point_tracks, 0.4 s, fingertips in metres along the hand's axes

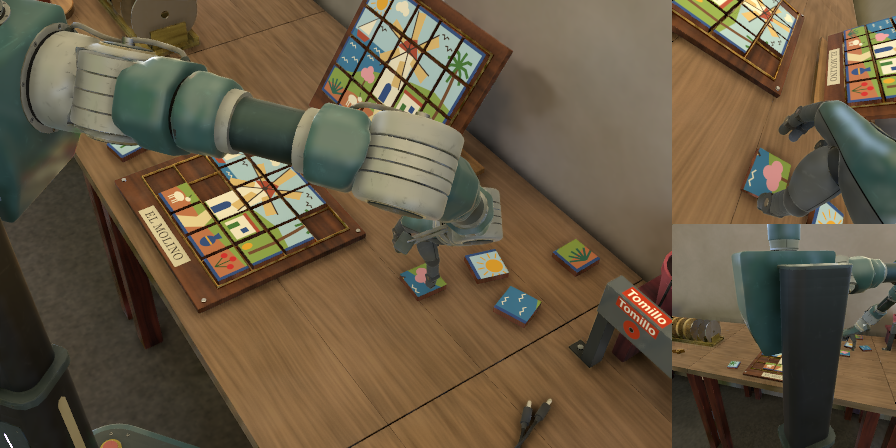R 131 62 1311, -1 70 72, -44 -65 62, 71, tips 15 4 125, 24 90 126, 6 90 126, -10 40 66, -21 39 59. Base. Camera 1848, 1 -71 -71
0: (422.3, 208.9, 1.225)
1: (430.3, 280.5, 1.283)
2: (402.0, 242.5, 1.339)
3 thumb: (0.015, 0.004, 0.125)
4 index: (0.024, 0.090, 0.126)
5 middle: (0.006, 0.090, 0.126)
6 ring: (-0.010, 0.040, 0.066)
7 little: (-0.021, 0.039, 0.059)
base: (0.000, 0.000, 0.000)

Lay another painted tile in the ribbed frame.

0: (430.4, 213.3, 1.234)
1: (439.1, 284.0, 1.293)
2: (409.0, 246.6, 1.349)
3 thumb: (0.015, 0.003, 0.125)
